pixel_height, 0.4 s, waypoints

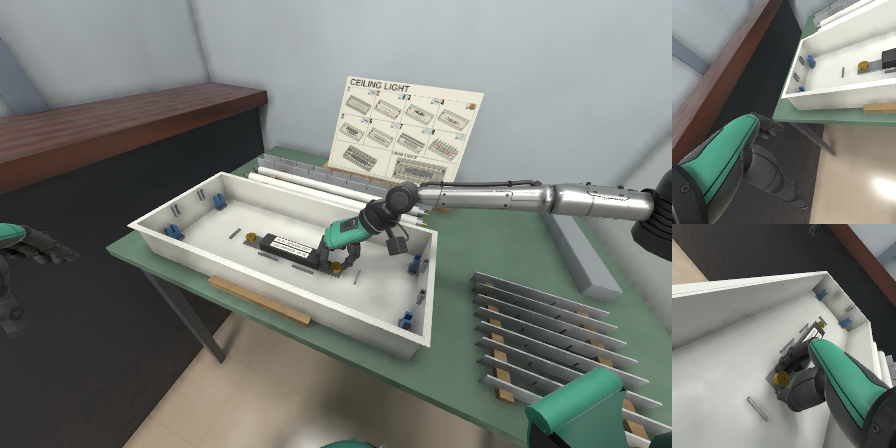R 28 413 332, 0 100 0, -100 0 7, 16, tips 11 34 123, 24 64 125, 7 66 127, -10 40 58, -21 40 52. L -393 294 181, 0 100 0, 32 0 -95, 96, tips 15 12 123, 21 -106 124, 4 -106 125, -13 -107 122, -28 -104 102. Base. Head -19 31. Camera 436, 4 65 76, 100 -6 0

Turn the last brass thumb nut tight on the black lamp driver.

R336265022499568499485t508517495i498490496m498489494r499501499l500500499 L044285141500500500500 B500500500
